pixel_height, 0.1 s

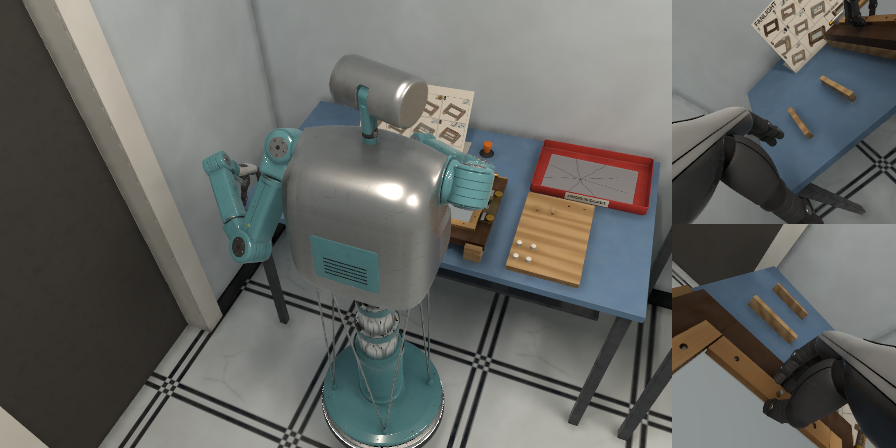R 76 1314 1457, 0 100 2, -91 0 42, 20, tips 16 29 124, 22 63 125, 4 64 125. L -391 1205 1344, 0 100 0, -41 0 -91, 96, tips 15 12 123, 21 -106 124, 4 -106 125. Base. Camera 1401, -7 72 69, 100 9 0

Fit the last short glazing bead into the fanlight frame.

R391182086500500500504t500497500i500503500m500503500 L252190196 B500500500
